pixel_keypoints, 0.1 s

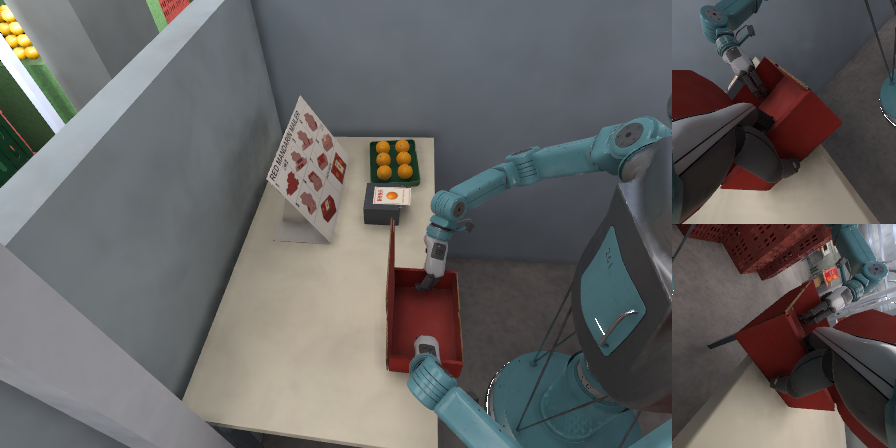R 235 156 1080, -26 63 74, -14 73 -67, 6, tips 16 38 124, 21 58 125, 4 59 125. L 202 332 929, 0 64 77, -14 76 -63, 24, tips 16 -29 123, 21 -69 125, 4 -69 125. Base. Camera 952, -10 -67 -74

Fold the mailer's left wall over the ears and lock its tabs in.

R605547501585579498585588503t504531484i499477490m501487494 L594681498585722503585703493t501488497i500508498m501506499 B500500500
